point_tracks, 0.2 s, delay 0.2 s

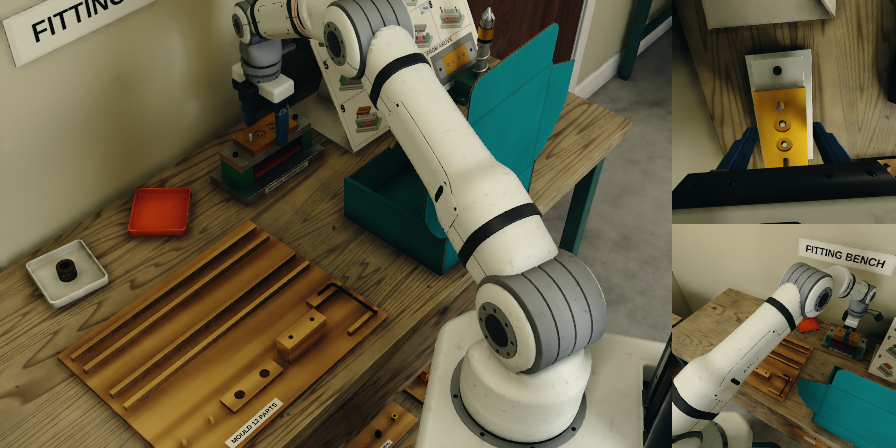R -126 -173 1554, 0 71 70, 73 48 -49, 71. Base. Camera 1913, 0 -71 -70
0: (261.2, 72.0, 1.470)
1: (248.1, 116.8, 1.576)
2: (282.8, 138.4, 1.532)
base: (0.000, 0.000, 0.000)

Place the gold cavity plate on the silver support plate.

0: (264.3, 45.9, 1.413)
1: (250.4, 94.2, 1.520)
2: (286.5, 116.0, 1.475)
